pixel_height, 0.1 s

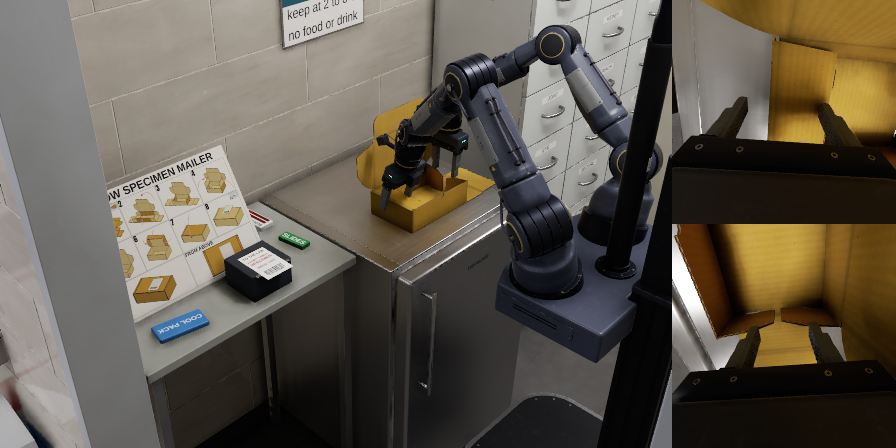R 286 1042 1944, -2 100 1, -68 -3 73, 59. L 137 1047 1788, -18 96 20, 73 0 69, 87. Base. Camera 1122, -1 53 85, 100 2 0

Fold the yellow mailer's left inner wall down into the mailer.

R445171067499500497501 L392203056504500505460 B500500500
